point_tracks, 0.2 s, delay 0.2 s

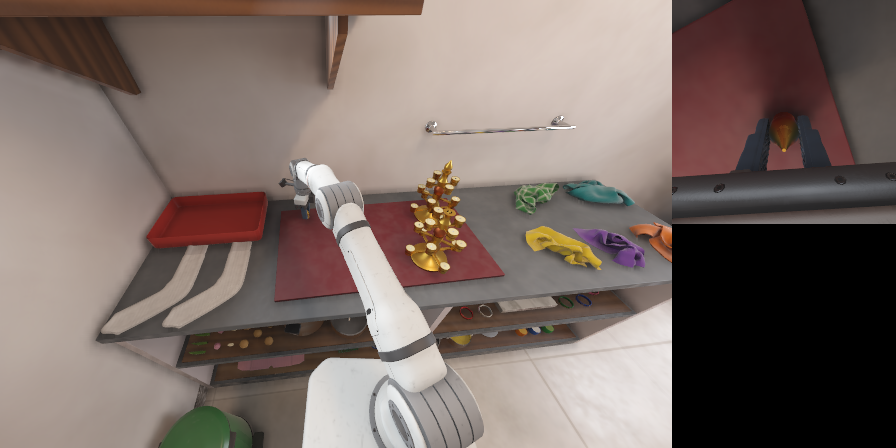R -131 -45 984, 0 71 70, 20 -69 70, 27. Base. Camera 691, 0 -71 -70
0: (302.5, 190.5, 0.899)
1: (303.7, 216.3, 0.968)
2: (306.8, 209.2, 1.000)
base: (0.000, 0.000, 0.000)

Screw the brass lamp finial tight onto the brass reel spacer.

0: (311.7, 184.6, 0.857)
1: (313.3, 209.8, 0.935)
2: (314.2, 206.7, 0.949)
